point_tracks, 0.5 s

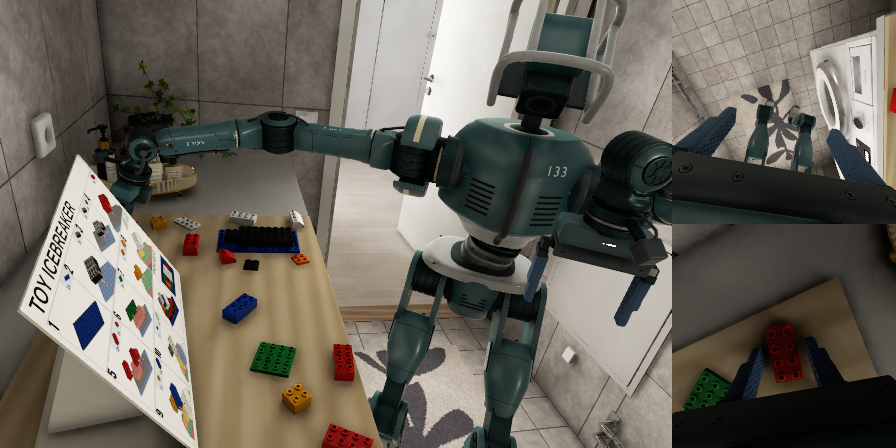R -504 -3 1044, -42 81 42, 0 -46 89, 50. L 333 110 620, -12 88 45, -94 -24 23, 110. Base. Camera 562, 12 -88 -45
0: (131.6, 178.2, 0.994)
1: (113.4, 228.7, 1.013)
2: (126.3, 215.0, 1.075)
10: (608.2, 226.2, 0.566)
11: (525.6, 289.2, 0.635)
12: (625.1, 315.5, 0.606)
base: (0.000, 0.000, 0.000)

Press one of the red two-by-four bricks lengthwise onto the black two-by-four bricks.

0: (131.5, 178.1, 0.994)
1: (116.0, 225.8, 1.025)
2: (123.8, 217.6, 1.063)
10: (608.3, 226.3, 0.566)
11: (525.7, 289.4, 0.635)
12: (625.1, 315.7, 0.605)
